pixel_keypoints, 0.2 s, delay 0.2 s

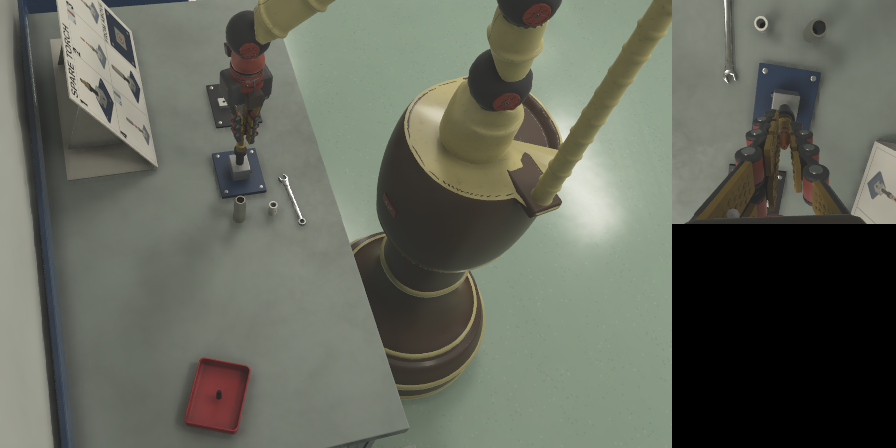R -193 -190 1604, -14 53 84, -88 32 -35, 9. Base. Camera 1432, 14 -53 -84

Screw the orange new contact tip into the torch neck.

R408305499410362497401362502 B500500500
